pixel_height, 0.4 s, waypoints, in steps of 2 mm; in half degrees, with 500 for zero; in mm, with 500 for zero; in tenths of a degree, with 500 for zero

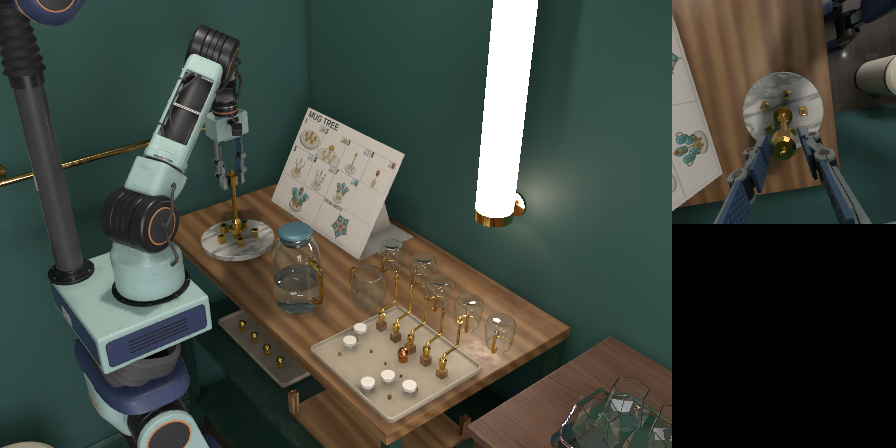R -289 894 1776, 0 100 -1, -75 -1 -66, 40. Base. Camera 1894, -1 51 86, 100 2 0

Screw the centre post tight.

R231177500500397501500
